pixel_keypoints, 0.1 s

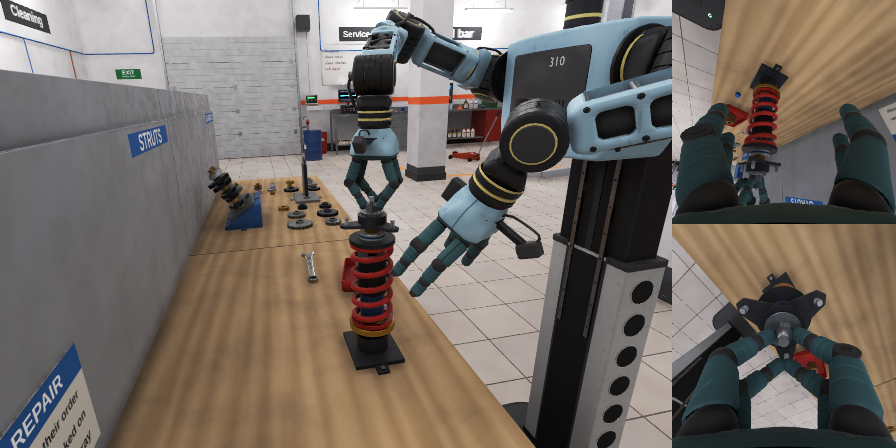R 73 -45 721, 3 95 31, -92 -9 38, 14, tips 18 -15 131, 19 15 131, -19 6 127, -19 -6 127. L 146 58 558, -32 70 63, -73 24 -64, 112, tips 19 66 131, 19 -66 131, -19 -66 131, -19 66 131. Base. Camera 1264, -3 -95 -31

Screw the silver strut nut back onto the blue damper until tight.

R538366500543463503534462498t501511496i499481492m500494497r500506497 L644467500t500500500i500500499m500500500r500501499 B500500500
